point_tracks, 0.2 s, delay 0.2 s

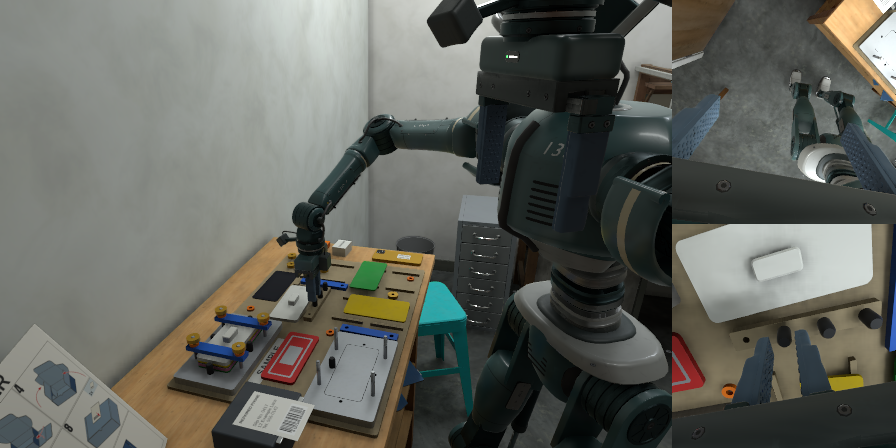R -55 175 1126, 4 92 39, 31 -38 87, 21. L 159 -29 378, 3 92 38, -18 -37 91, 110. Base. Camera 649, -3 -92 -39
0: (310.1, 249.7, 1.079)
1: (310.2, 296.7, 1.108)
2: (315.9, 288.3, 1.144)
10: (543.6, 35.1, 0.332)
11: (484.9, 168.6, 0.438)
12: (573.5, 216.4, 0.319)
base: (0.000, 0.000, 0.000)

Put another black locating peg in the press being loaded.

0: (310.6, 256.5, 1.086)
1: (310.5, 303.1, 1.114)
2: (316.2, 294.6, 1.150)
10: (543.8, 35.1, 0.332)
11: (485.0, 168.6, 0.437)
12: (573.7, 216.4, 0.319)
